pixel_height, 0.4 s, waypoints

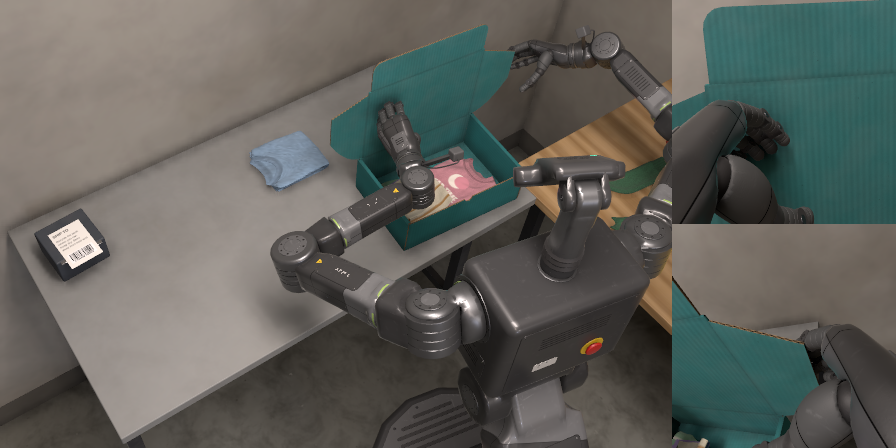R 467 1310 1440, -74 58 -35, -43 -1 90, 84, tips 15 -2 124, 21 96 125, 4 96 125, -13 97 122, -27 93 108. L 206 1325 1288, 18 54 82, 54 64 -54, 62, tips 15 -8 125, 21 -86 125, 4 -86 125, -13 -86 121, -27 -88 109. Base. Camera 1560, 3 80 60, 100 -3 0

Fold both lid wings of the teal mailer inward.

R513083251500500500499t500500500i500499501m500500500r500500500l499504498 L406121235500500500501t500500500i500500500m500500500r500500500l500500500 B500500500
